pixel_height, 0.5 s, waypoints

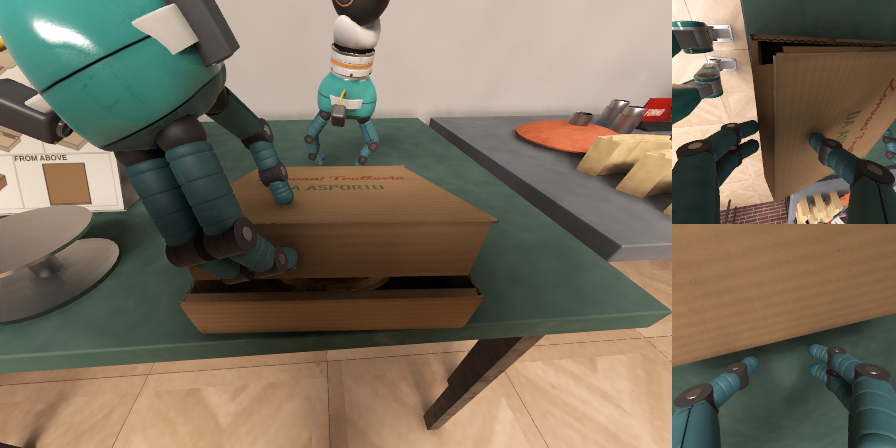R 6 178 424, -10 97 21, -98 -12 12, 54, tips 0 -37 146, 12 35 146, -12 35 146. L -49 112 147, 34 93 17, -2 -17 99, 54, tips 0 36 145, 12 -35 146, -12 -35 146. Base. Head -1 38. Camera 233, 0 62 79, 100 0 0

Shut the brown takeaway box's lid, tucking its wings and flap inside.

R339161053500500500499t500500500i500500500m500500500 L299221117502499500501t500501501i500500500m500500500 B500500500
